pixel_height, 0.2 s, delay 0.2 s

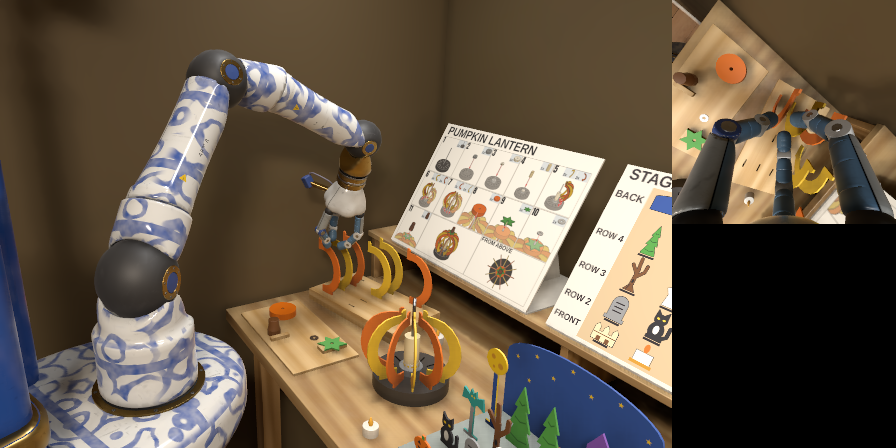R -1 456 1207, -22 94 26, 77 0 64, 17, tips 0 -17 146, 14 8 146, -15 9 146. Base. Camera 616, 0 33 95, 100 -1 0

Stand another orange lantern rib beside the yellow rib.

R332245146500501500495t500503500i497499500m503499500 B500500500
